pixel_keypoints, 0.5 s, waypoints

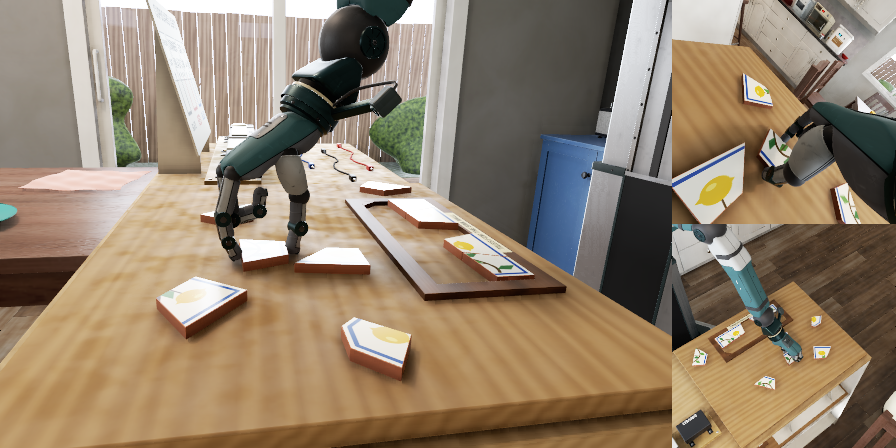R -77 22 504, 0 98 21, -91 9 -41, 31, tips 15 14 125, 15 74 125, 7 45 67. Camera 203, 3 -96 -29

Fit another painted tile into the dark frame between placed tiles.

R456315474466487505437494505t499505500i501495499m500500500
